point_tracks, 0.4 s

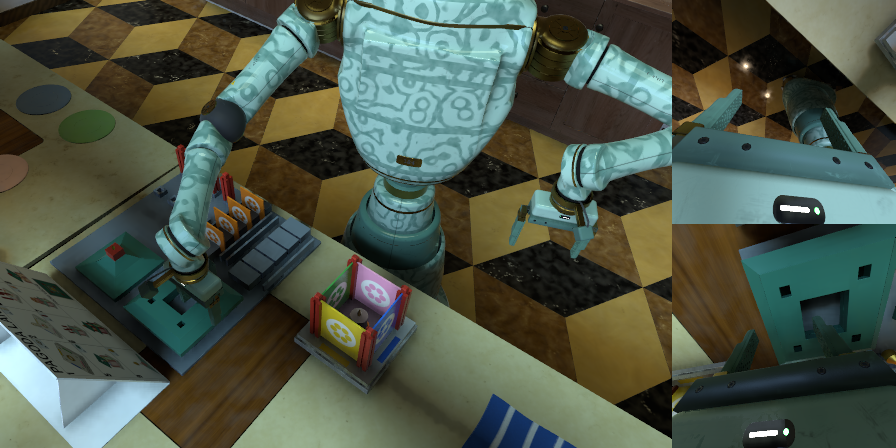R -275 168 1073, -5 67 74, -79 -48 38, 77. L 414 41 1054, -5 66 75, -97 -20 11, 110. Base. Camera 1009, 5 -67 -74
0: (190.3, 270.2, 0.984)
1: (216.3, 319.1, 1.055)
2: (183.2, 293.6, 1.092)
10: (565.8, 201.9, 0.964)
11: (510.1, 236.8, 1.061)
12: (576.5, 250.4, 1.046)
base: (0.000, 0.000, 0.000)

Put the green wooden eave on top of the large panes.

0: (191.3, 273.6, 0.991)
1: (217.1, 321.9, 1.061)
2: (184.3, 296.5, 1.098)
10: (565.9, 202.0, 0.964)
11: (510.1, 236.8, 1.061)
12: (576.6, 250.4, 1.046)
